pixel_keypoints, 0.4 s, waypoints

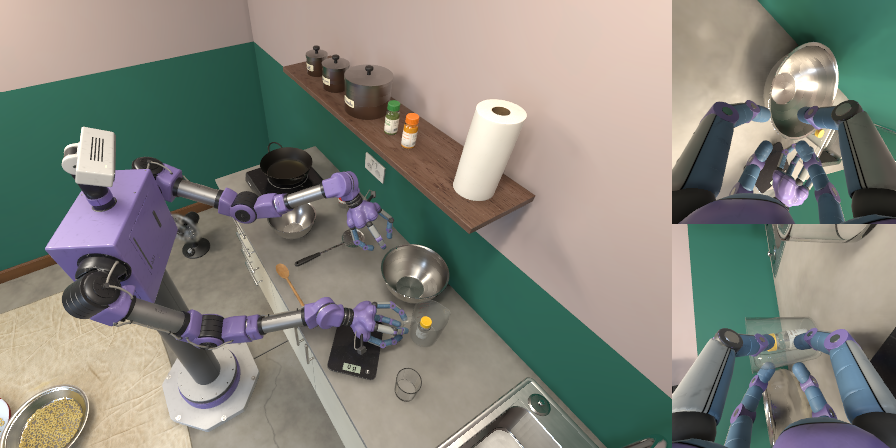R 222 358 1249, 95 23 20, -19 -5 98, 45, tips 0 -32 179, 33 0 179, 0 33 179, -33 0 179. L 166 64 1369, 52 76 39, 84 -54 -6, 60, tips 0 40 179, 40 0 179, 0 -40 179, -40 0 179. Camera 1248, 0 -69 -72

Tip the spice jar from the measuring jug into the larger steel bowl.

R531649496567667492562657485i500500500m500499501r500500500 L527487500t500500501i500500500m500500500r500500500
